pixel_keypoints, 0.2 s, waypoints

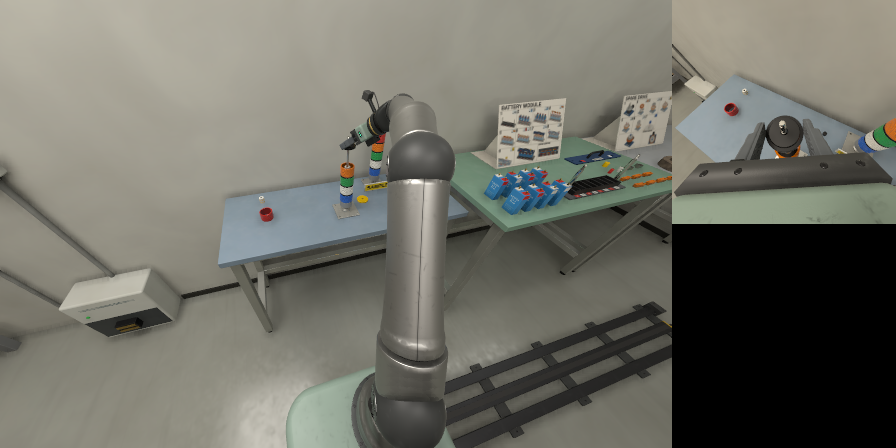R 46 -288 795, -60 13 79, 64 -53 56, 52. Base. Camera 1396, 0 -72 -69

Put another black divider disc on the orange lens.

R534375544507401544516392535
